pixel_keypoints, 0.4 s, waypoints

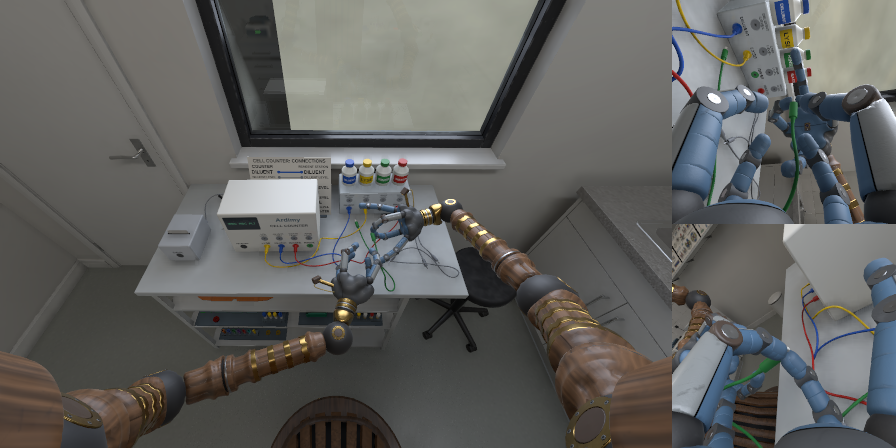R 123 27 941, -97 26 3, 16 51 85, 0, tips 0 -9 163, 116 0 178, 0 9 164, -114 0 178. L 84 102 894, 28 -71 65, -55 -67 -50, 57, tips 0 38 179, 38 0 179, 0 -38 179, -38 0 179. Base. Head 0 50. Camera 1744, 0 -64 -77

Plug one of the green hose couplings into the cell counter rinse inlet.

R557511534525520529525524528t500512489i500500500m500481484r501500500 L514598539517542531529558523t500500500i500500500m500500500r500500500 B500500500
